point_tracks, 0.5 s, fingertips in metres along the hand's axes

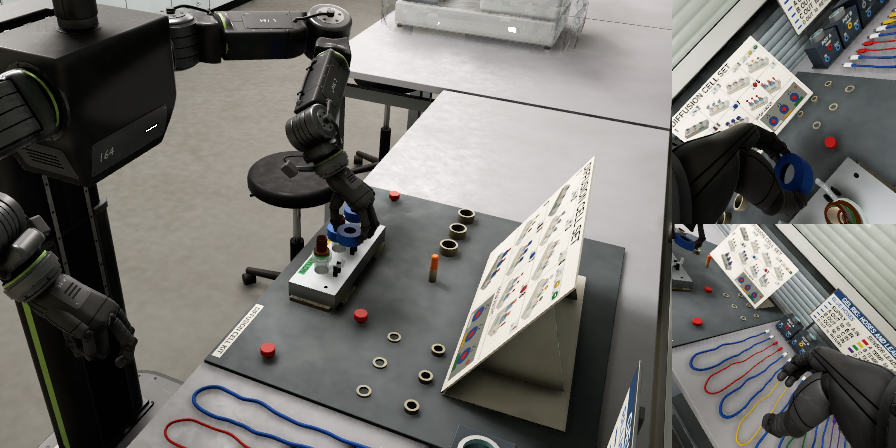R -289 157 810, -2 84 54, 99 11 -12, 42, tips 13 12 105, 20 66 105, 5 67 105, -8 33 55, -18 33 50. L 28 15 1204, -2 84 54, -85 -30 44, 40, tips 13 -10 104, 20 -63 105, 5 -62 105, -8 -35 47, -18 -34 43. Base. Camera 1602, 3 -84 -54
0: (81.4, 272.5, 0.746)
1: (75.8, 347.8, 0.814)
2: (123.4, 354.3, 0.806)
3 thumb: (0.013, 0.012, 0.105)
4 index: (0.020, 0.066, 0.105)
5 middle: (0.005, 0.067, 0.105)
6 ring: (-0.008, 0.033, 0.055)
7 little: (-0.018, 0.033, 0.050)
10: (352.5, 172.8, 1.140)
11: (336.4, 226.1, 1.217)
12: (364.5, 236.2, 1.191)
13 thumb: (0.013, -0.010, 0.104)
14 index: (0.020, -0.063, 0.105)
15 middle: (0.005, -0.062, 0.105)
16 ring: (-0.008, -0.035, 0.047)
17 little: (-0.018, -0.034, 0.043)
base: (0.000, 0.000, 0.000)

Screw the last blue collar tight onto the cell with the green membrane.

0: (81.6, 272.2, 0.746)
1: (75.8, 347.5, 0.814)
2: (123.6, 354.0, 0.807)
3 thumb: (0.013, 0.013, 0.105)
5 middle: (0.005, 0.068, 0.105)
6 ring: (-0.008, 0.033, 0.054)
7 little: (-0.017, 0.033, 0.050)
10: (321.1, 164.3, 1.139)
11: (308.0, 221.6, 1.207)
12: (331.9, 225.0, 1.199)
13 thumb: (0.014, -0.032, 0.100)
14 index: (0.019, -0.052, 0.103)
15 middle: (0.005, -0.051, 0.102)
